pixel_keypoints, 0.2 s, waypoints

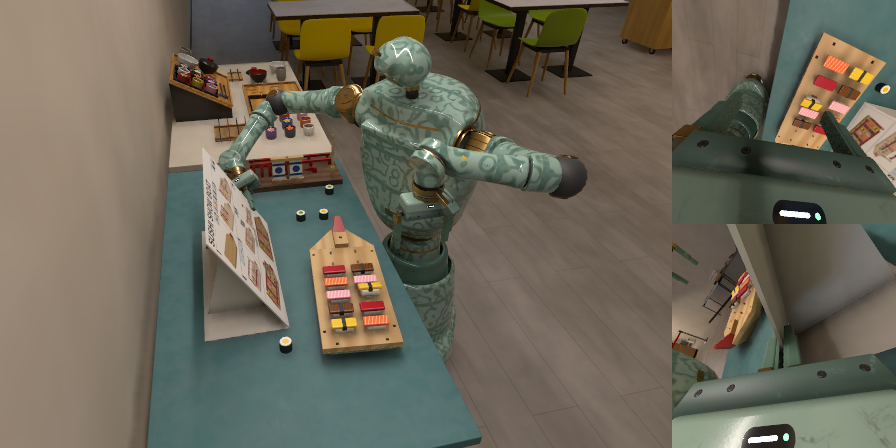R -272 -52 1580, 39 76 -51, -86 51 10, 3. L 200 35 1168, -1 82 57, -97 14 -21, 110. Base. Camera 1713, 1 -82 -57

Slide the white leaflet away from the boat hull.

R403434500416473500412476500 L589456500 B500500500
